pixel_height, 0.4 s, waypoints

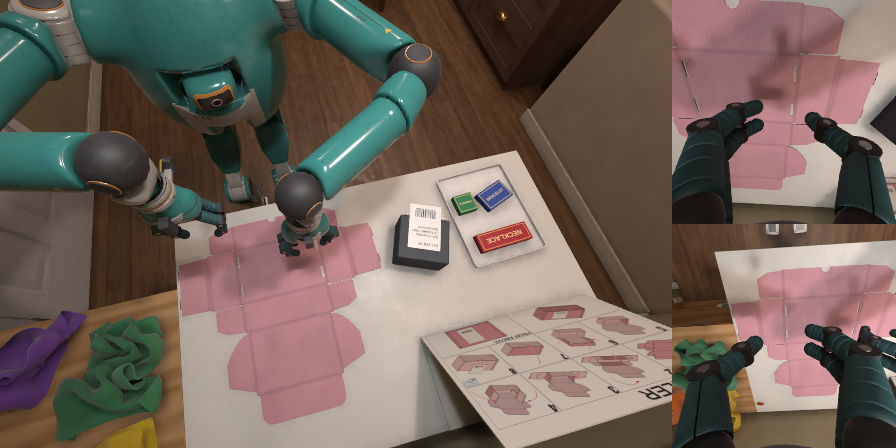R -259 538 194, 1 100 1, 97 -1 23, 46, tips 0 -32 145, 12 31 146, -12 31 146. L -59 634 195, -2 100 -1, 97 2 23, 46, tips 0 32 145, 12 -31 147, -12 -31 147. Base. Camera 751, 0 93 36, 100 0 0

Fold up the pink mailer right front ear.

R208239182500500500503t500500500i500502500m500502500 L308243117500500500502t500501500i500498500m500498500
